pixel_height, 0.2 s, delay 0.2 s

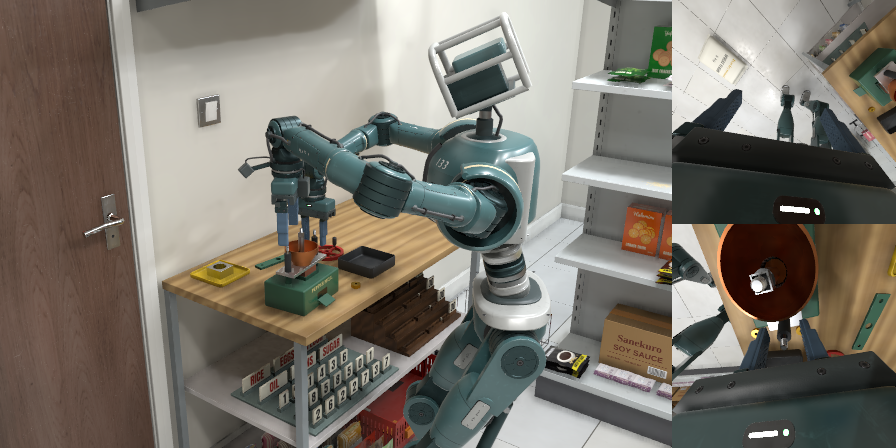R -61 749 1855, 1 100 0, -86 1 50, 43. L -101 550 1418, 0 100 0, 11 0 99, 110. Base. Camera 904, 0 35 93, 100 0 0

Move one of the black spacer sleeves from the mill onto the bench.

R314238154500500500460 L288228354
